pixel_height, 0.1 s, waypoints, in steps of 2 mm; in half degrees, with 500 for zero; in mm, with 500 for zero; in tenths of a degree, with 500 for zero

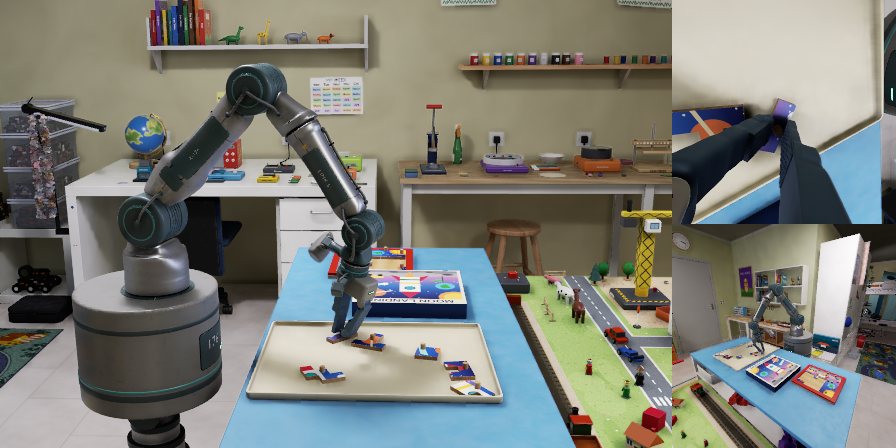R 2 645 1641, -21 96 18, -70 -27 66, 16. Base. Camera 1475, 0 24 97, 100 1 0

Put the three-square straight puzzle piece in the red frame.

R339329413501500500500 B500499500
